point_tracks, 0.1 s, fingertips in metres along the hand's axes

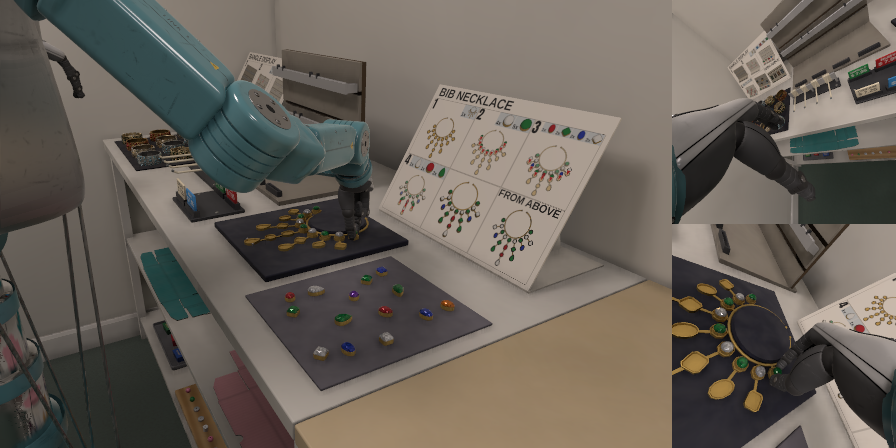R 35 10 986, 0 92 39, 34 -36 87, 3, tips 15 34 124, 16 60 126, 7 44 66. L -602 -273 1109, 0 92 39, -51 33 -80, 96, tips 15 12 123, 21 -106 124, 4 -106 125. Base. Camera 418, 0 -92 -39
0: (354.3, 167.6, 0.940)
1: (351.3, 230.8, 0.976)
2: (355.1, 226.2, 0.996)
3 thumb: (0.015, 0.034, 0.124)
4 index: (0.016, 0.060, 0.126)
5 middle: (0.007, 0.044, 0.066)
10: (40.9, 35.5, 1.063)
11: (26.6, 99.0, 1.063)
12: (77.6, 91.5, 1.155)
13 thumb: (0.015, 0.012, 0.123)
14 index: (0.021, -0.106, 0.124)
15 middle: (0.004, -0.106, 0.125)
base: (0.000, 0.000, 0.000)

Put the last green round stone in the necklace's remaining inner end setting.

0: (354.3, 167.9, 0.940)
1: (351.6, 230.7, 0.978)
2: (354.9, 226.7, 0.995)
3 thumb: (0.015, 0.036, 0.124)
4 index: (0.016, 0.059, 0.126)
5 middle: (0.006, 0.044, 0.066)
10: (41.0, 35.5, 1.063)
11: (26.6, 99.0, 1.063)
12: (77.6, 91.6, 1.155)
